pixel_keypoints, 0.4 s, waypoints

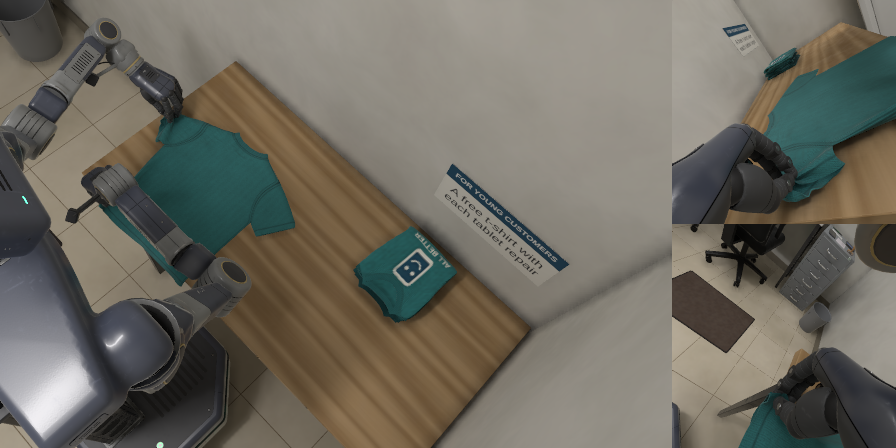R -546 -51 1425, -4 44 90, -72 -63 28, 0, tips 18 49 120, 23 58 126, 5 53 124, -13 49 122, -27 51 109. L -427 -276 1523, 12 57 81, -89 -30 35, 0, tips 17 -49 121, 23 -55 125, 4 -55 125, -13 -50 122, -28 -52 109. Base. Camera 2163, 10 -38 -92

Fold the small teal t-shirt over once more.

R256430498274471499269463498t502526484i497476489m499491496r500501500l500500500 L316283495330335496336337497t501483491i497514494m501506497r500500500l500500500
